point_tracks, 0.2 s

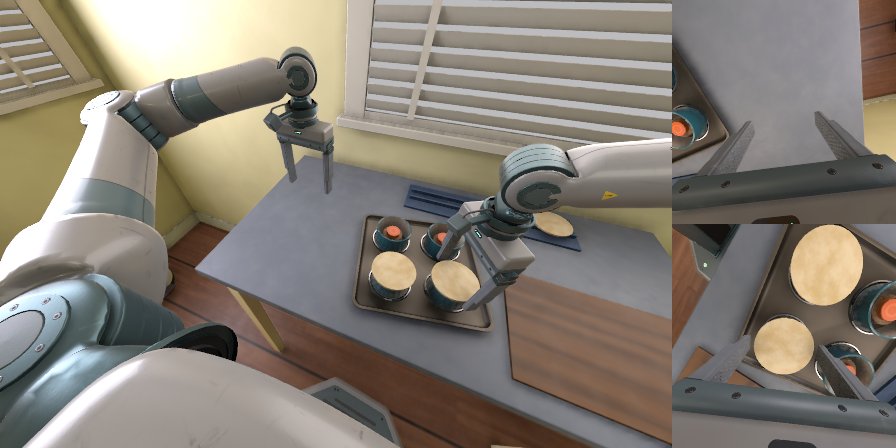R 259 116 483, 0 68 73, -12 -73 67, 111. L -72 -115 619, 1 68 73, -89 -33 31, 103. Base. Camera 503, 0 -68 -73
0: (481.9, 242.9, 0.395)
1: (471.2, 306.9, 0.439)
2: (441.7, 252.1, 0.527)
10: (304.3, 140.2, 0.530)
11: (290.5, 175.6, 0.637)
12: (328.6, 187.6, 0.600)
base: (0.000, 0.000, 0.000)

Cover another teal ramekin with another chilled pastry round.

0: (485.5, 238.5, 0.387)
1: (474.3, 304.1, 0.431)
2: (443.8, 249.0, 0.519)
10: (304.3, 140.2, 0.530)
11: (290.5, 175.6, 0.638)
12: (328.6, 187.6, 0.600)
